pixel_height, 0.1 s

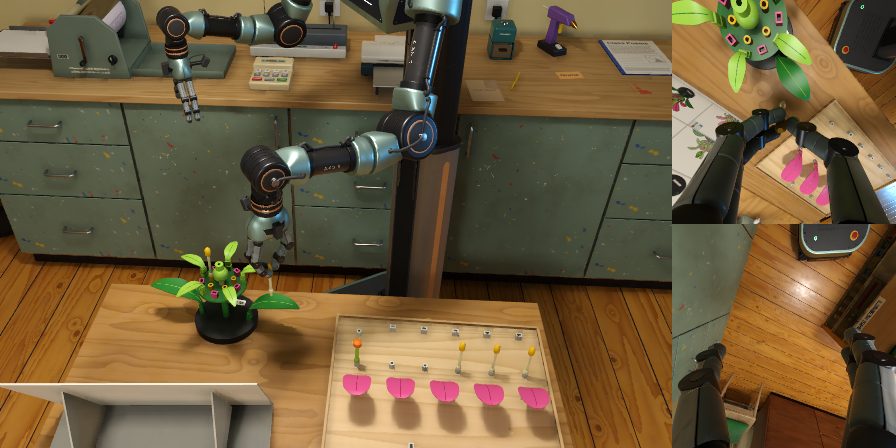R -417 868 1623, 0 100 0, 44 0 -90, 126, tips 0 -75 146, 12 74 147, -12 74 147. L -130 879 970, -2 100 2, 80 0 60, 1, tips 0 10 145, 12 -6 146, -12 -10 146. Base. Camera 1111, 0 62 78, 100 0 0

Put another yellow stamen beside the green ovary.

R185104243 L239252252497495501499t500497498i500502499m500503499 B500500500
